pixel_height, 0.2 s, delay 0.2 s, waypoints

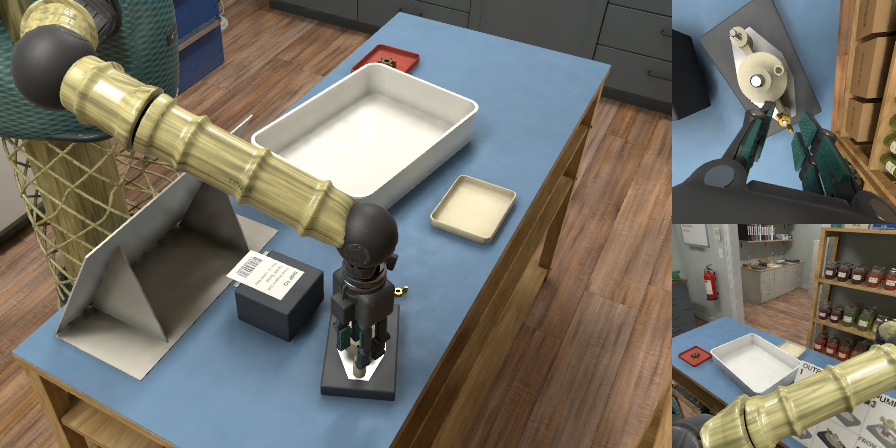R 42 889 719, 0 100 1, 63 1 -77, 34. Base. Camera 989, 0 67 75, 100 0 0

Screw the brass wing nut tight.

R360345094500404500500 B500500500
